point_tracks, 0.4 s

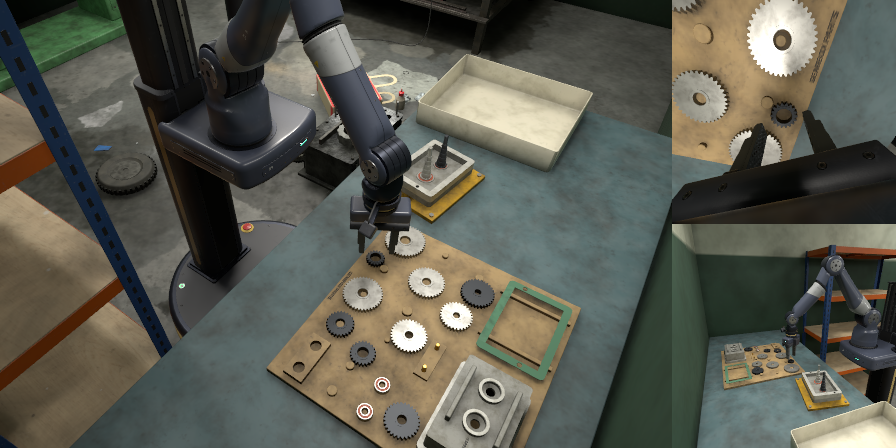R 82 46 989, 0 68 73, -100 -4 3, 49. Base. Camera 811, 0 -68 -73
0: (379.9, 203.4, 0.901)
1: (393.0, 246.2, 0.988)
2: (358.6, 244.9, 0.990)
base: (0.000, 0.000, 0.000)

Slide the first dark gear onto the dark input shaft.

0: (378.5, 214.3, 0.921)
1: (391.5, 255.3, 1.008)
2: (357.8, 254.0, 1.010)
